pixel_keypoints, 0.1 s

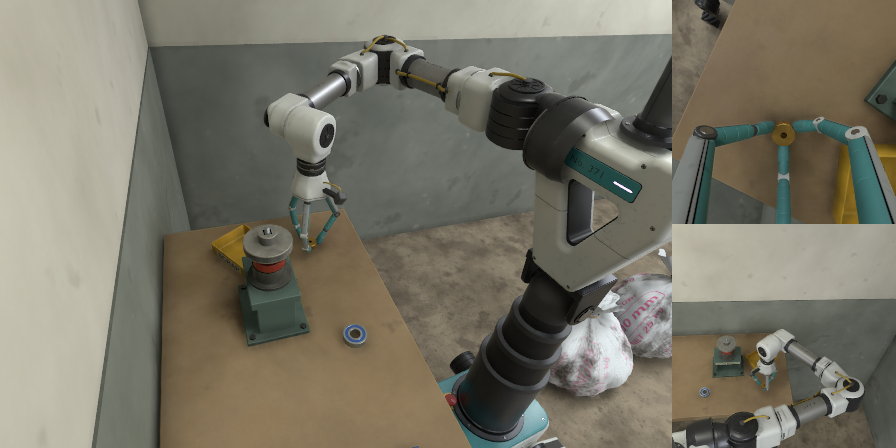R -63 44 945, -6 77 63, -94 18 -30, 25, tips 0 -20 198, 17 9 198, -16 9 198. Camera 648, 6 -77 -63

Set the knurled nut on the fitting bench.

R474465500479524498467527502t500501499i496499499m503498499
